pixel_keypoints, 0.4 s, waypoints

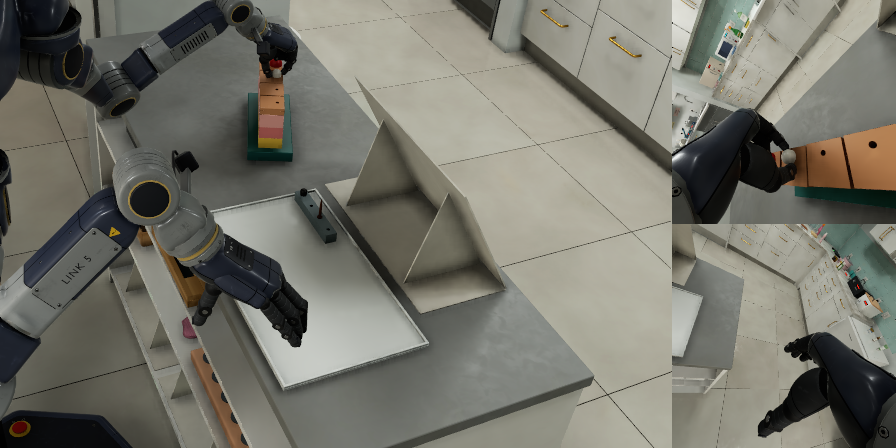R -108 119 1098, -10 77 63, 100 8 6, 96, tips 15 -12 123, 21 106 124, 4 106 125, -13 107 122, -28 104 102. L -133 -343 2012, -15 59 80, -89 28 -37, 11, tips 14 -30 124, 15 -65 126, 7 -45 63, -10 -42 56, -22 -42 51. Base. Camera 1151, 9 -77 -63

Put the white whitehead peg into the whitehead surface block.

R415532500364638500458647500 L446204495433268494448262496t501506501i500495499m500502508r500502508l501503507 B500500500
